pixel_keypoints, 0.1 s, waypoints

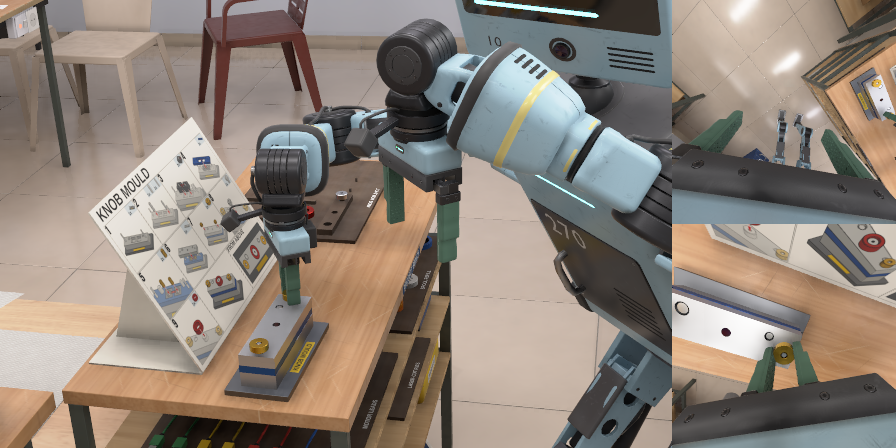R -72 109 1784, 5 91 42, -29 -39 88, 25. L 98 8 1296, 5 91 42, -43 -36 83, 110. Base. Camera 920, -5 -91 -42

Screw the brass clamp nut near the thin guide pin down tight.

R449497500452603507458595494 L581363500556478500611539500 B500500500
